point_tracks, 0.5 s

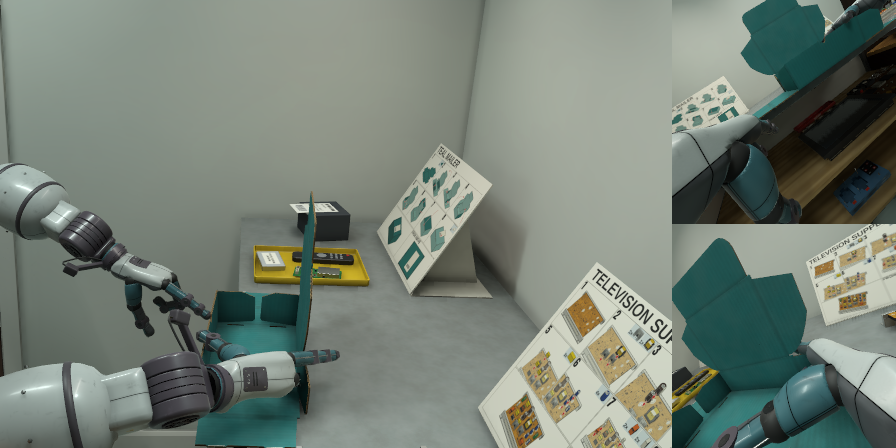R -115 242 1137, -8 22 97, 100 -3 9, 119, tips 83 -38 127, 42 169 129, 7 60 147. L -363 215 1483, 25 93 27, -96 21 18, 69, tips 22 -17 153, 35 -159 138, 9 -54 93. Base. Camera 1439, 8 -95 -31
0: (263.4, 369.6, 1.020)
1: (221.7, 373.0, 1.130)
2: (307.0, 368.9, 1.143)
3: (0.083, -0.038, 0.127)
4: (0.042, 0.169, 0.129)
5: (0.007, 0.060, 0.147)
10: (146.8, 272.3, 1.451)
11: (146.1, 327.3, 1.491)
12: (184.3, 319.7, 1.475)
13: (0.022, -0.017, 0.153)
14: (0.035, -0.159, 0.138)
15: (0.009, -0.054, 0.093)
base: (0.000, 0.000, 0.000)

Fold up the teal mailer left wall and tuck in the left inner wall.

0: (263.2, 380.6, 1.028)
1: (223.0, 384.9, 1.139)
2: (307.4, 377.4, 1.151)
3: (0.060, -0.040, 0.135)
4: (0.040, 0.167, 0.132)
5: (0.006, 0.074, 0.154)
10: (164.9, 270.9, 1.453)
11: (162.4, 326.0, 1.494)
12: (202.8, 318.2, 1.477)
14: (0.037, -0.168, 0.130)
